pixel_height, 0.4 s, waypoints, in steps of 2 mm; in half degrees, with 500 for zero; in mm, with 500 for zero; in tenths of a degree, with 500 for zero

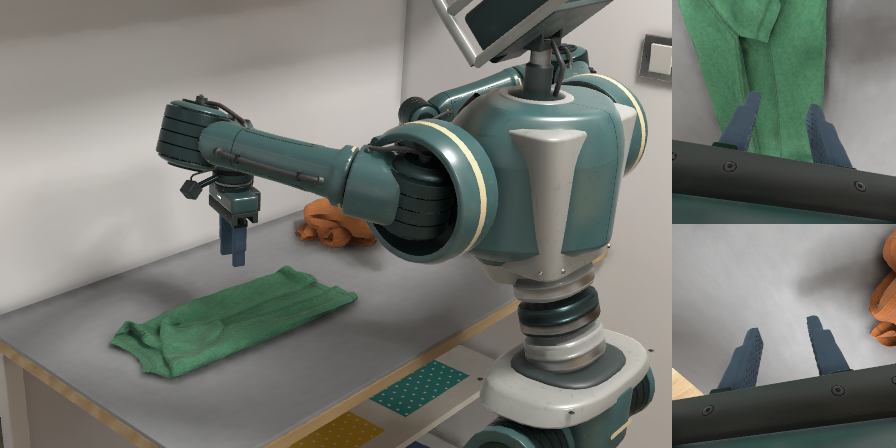R 143 650 1666, -12 99 0, -46 -6 88, 45. L -156 648 1473, -1 100 -2, -46 1 89, 46. Base. Camera 1545, 1 37 93, 100 -4 0

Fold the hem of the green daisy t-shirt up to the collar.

R387228443498527509500 L246251444499528501500 B500500500
